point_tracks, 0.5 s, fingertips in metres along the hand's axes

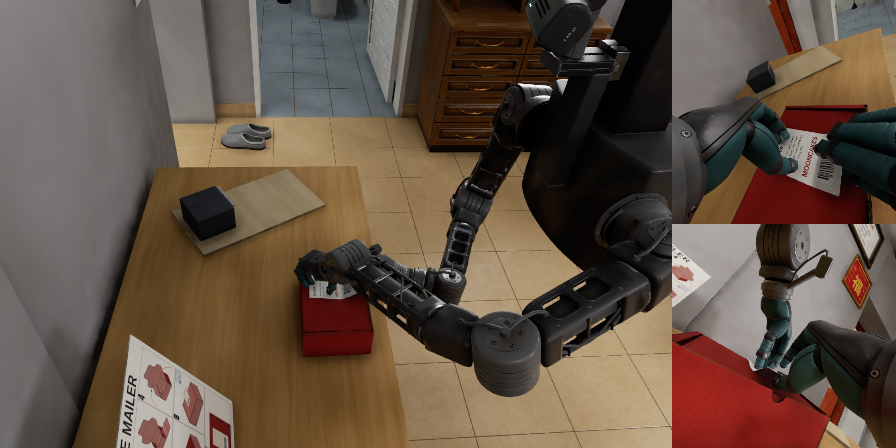R 38 135 1237, -85 27 46, -49 -72 -49, 8, tips 16 30 125, 15 63 126, 7 44 74, -10 40 66. L -35 139 1238, 1 66 75, 70 53 -48, 34, tips 16 -20 125, 21 -69 126, 4 -70 126, -13 -70 121. Base. Camera 1017, 5 -75 -66
0: (397.0, 268.8, 1.182)
1: (353.9, 284.4, 1.244)
2: (348.2, 276.4, 1.230)
3 thumb: (0.016, 0.030, 0.125)
4 index: (0.015, 0.063, 0.126)
5 middle: (0.007, 0.044, 0.074)
6 ring: (-0.010, 0.040, 0.066)
10: (318.4, 250.6, 1.148)
11: (328.3, 289.1, 1.225)
12: (312.4, 275.6, 1.251)
13 thumb: (0.016, -0.020, 0.125)
14 index: (0.021, -0.069, 0.126)
15 middle: (0.004, -0.070, 0.126)
16 ring: (-0.013, -0.070, 0.121)
base: (0.000, 0.000, 0.000)

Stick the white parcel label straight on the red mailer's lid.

0: (416.8, 265.8, 1.177)
1: (372.7, 281.8, 1.239)
2: (366.9, 273.6, 1.225)
3 thumb: (0.015, 0.029, 0.125)
5 middle: (0.006, 0.044, 0.074)
10: (320.3, 255.1, 1.155)
11: (331.6, 294.1, 1.230)
12: (313.6, 278.8, 1.259)
13 thumb: (0.013, -0.018, 0.125)
15 middle: (0.003, -0.078, 0.128)
16 ring: (-0.013, -0.071, 0.121)
